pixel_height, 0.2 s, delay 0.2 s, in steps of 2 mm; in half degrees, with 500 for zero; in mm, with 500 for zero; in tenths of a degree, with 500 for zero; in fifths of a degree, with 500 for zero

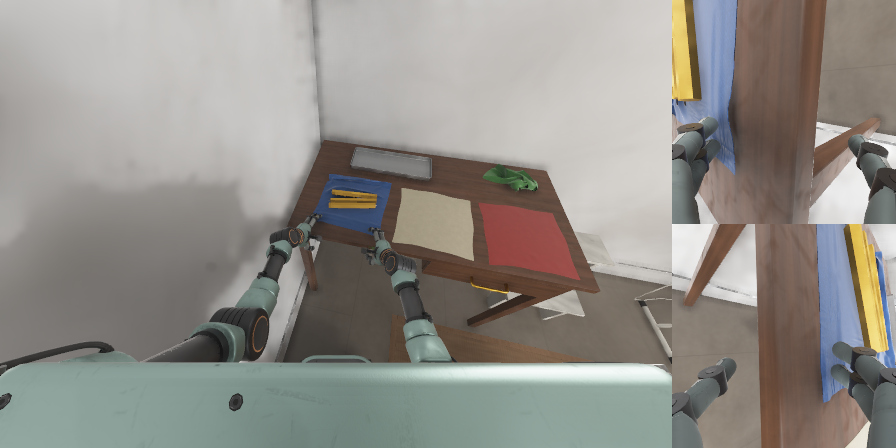R 137 778 448, -24 66 72, 16 -70 70, 90, tips 0 -54 146, 12 53 147, -12 52 146. L -89 787 509, 32 73 60, -17 67 -72, 122, tips 0 70 145, 12 -69 147, -12 -69 147. Base. Head 0 55. Camera 1558, 0 82 57, 100 0 0

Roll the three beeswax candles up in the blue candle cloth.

R369242388500500500501t500500500i500500500m500500500 L314231384500500500499t500500500i500500500m500500500 B500500500 E500500
